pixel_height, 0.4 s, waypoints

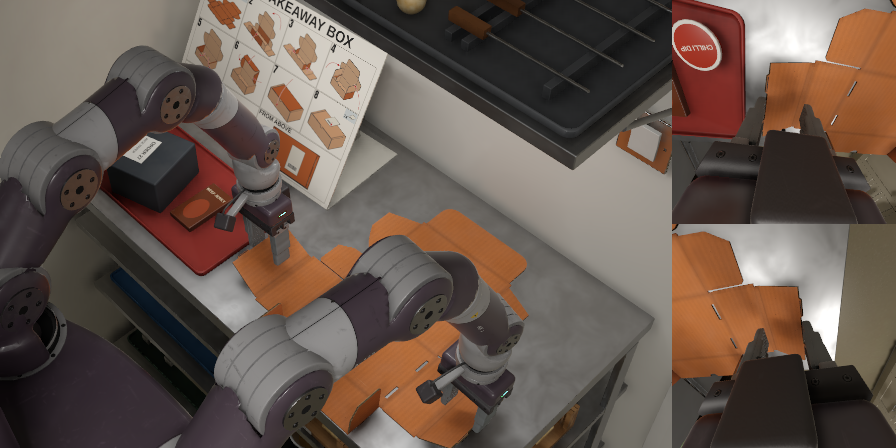R 184 1260 756, -5 100 5, 70 7 -71, 50. L -114 1261 1064, 5 100 -5, 70 -7 -71, 51. Base. Camera 1311, 0 75 66, 100 0 0

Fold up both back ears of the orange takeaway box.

R482403049501500501499 L274234049499500499499 B500500500
